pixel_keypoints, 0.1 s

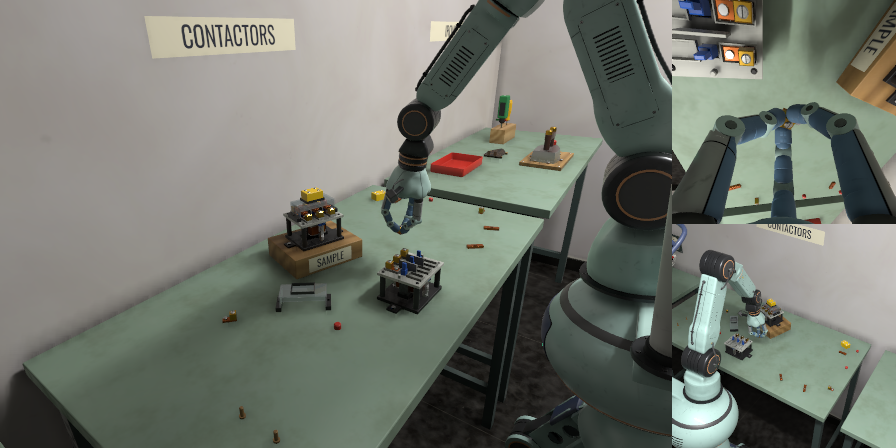R 151 6 964, -5 85 52, -47 -48 74, 7, tips 0 -7 145, 11 5 146, -13 7 146. Base. Camera 512, -3 -91 -41

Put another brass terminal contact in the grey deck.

R585432437579512441572506435t500507496i487496493m513494493 B500500500
